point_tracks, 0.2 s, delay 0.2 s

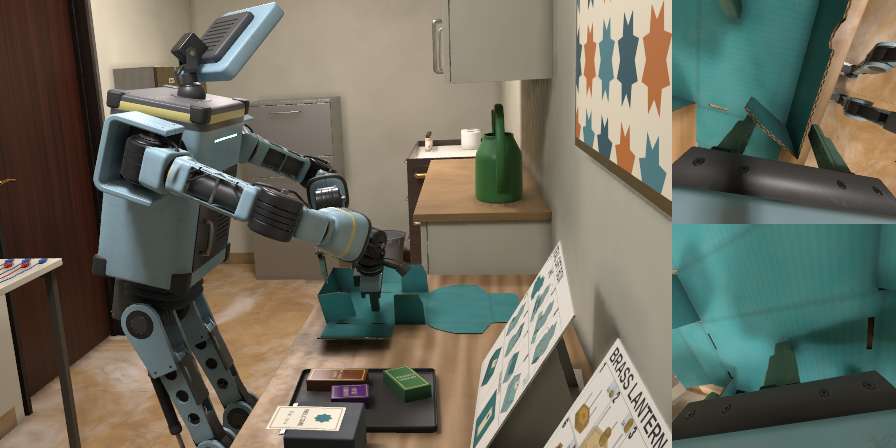R 101 210 1824, 12 82 55, -12 57 -82, 0. L 13 145 1959, 16 98 10, -97 14 18, 72. Base. Camera 612, -6 -98 -21
0: (370.1, 268.1, 1.757)
1: (374.8, 302.8, 1.832)
2: (374.2, 308.0, 1.816)
10: (332.8, 232.9, 1.947)
11: (323.5, 278.0, 1.968)
12: (356.3, 273.7, 1.951)
base: (0.000, 0.000, 0.000)

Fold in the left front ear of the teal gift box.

0: (370.3, 273.6, 1.761)
1: (374.8, 308.2, 1.835)
2: (374.2, 313.4, 1.818)
10: (329.7, 236.0, 1.922)
11: (329.3, 280.5, 1.937)
12: (343.9, 278.7, 1.930)
